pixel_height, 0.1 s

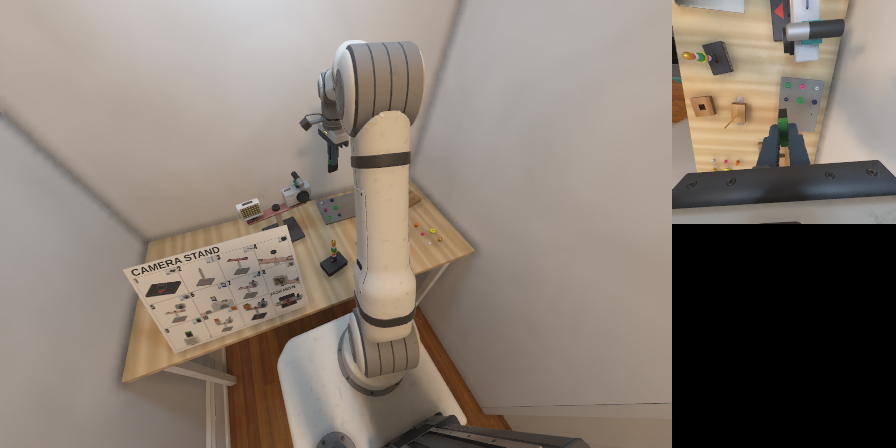R -10 448 660, -1 100 1, -52 -1 86, 10. Base. Camera 774, 0 77 64, 100 0 0

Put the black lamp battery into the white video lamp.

R316159340500500501490
